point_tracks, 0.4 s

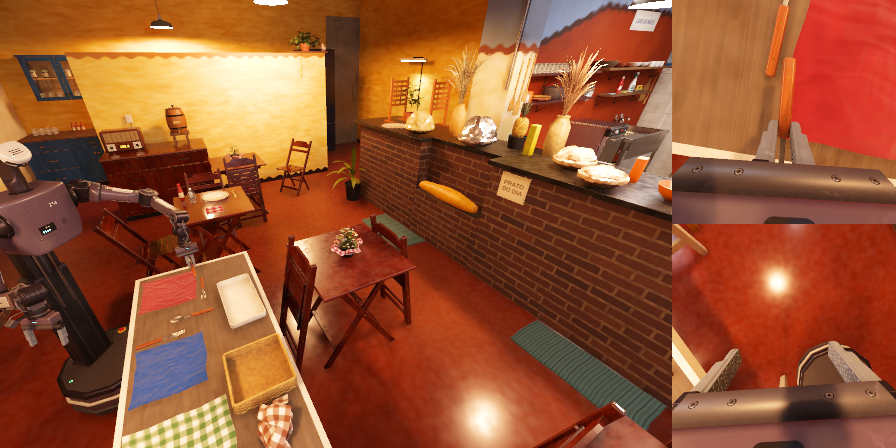R -1116 458 1125, 1 96 29, -100 2 -2, 110. L -823 231 1651, 12 94 33, -84 28 -47, 15. Base. Camera 1065, -1 -87 -49
0: (38.3, 314.3, 1.090)
1: (65.1, 340.4, 1.127)
2: (31.0, 341.4, 1.124)
10: (184.5, 244.4, 1.612)
11: (187.4, 264.6, 1.643)
12: (194.0, 262.5, 1.660)
base: (0.000, 0.000, 0.000)

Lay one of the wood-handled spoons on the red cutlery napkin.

0: (38.4, 314.3, 1.090)
1: (65.1, 340.4, 1.127)
2: (31.0, 341.4, 1.124)
10: (179.8, 247.0, 1.592)
11: (182.1, 267.1, 1.626)
12: (187.8, 266.1, 1.634)
